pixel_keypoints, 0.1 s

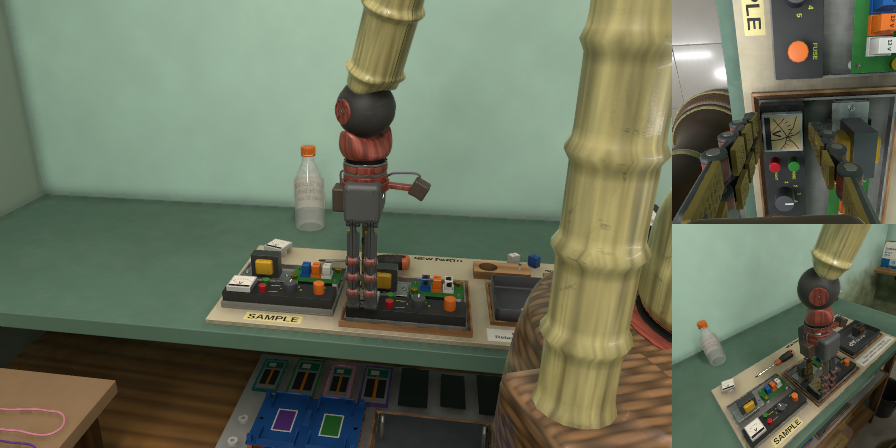R 45 97 912, 1 93 37, 18 -37 91, 50. Base. Camera 1375, -1 -93 -37

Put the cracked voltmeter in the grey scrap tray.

R528488501525611501531580501 B500500500
